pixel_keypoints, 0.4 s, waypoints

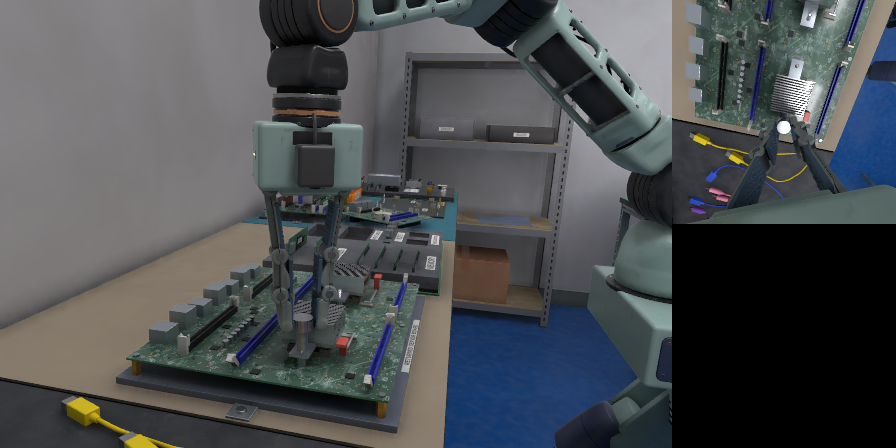R -34 83 501, -3 98 21, 97 -2 25, 21. Base. Camera 252, 3 -98 -21

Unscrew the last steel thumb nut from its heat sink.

R469440498459625477472608519 B500500500
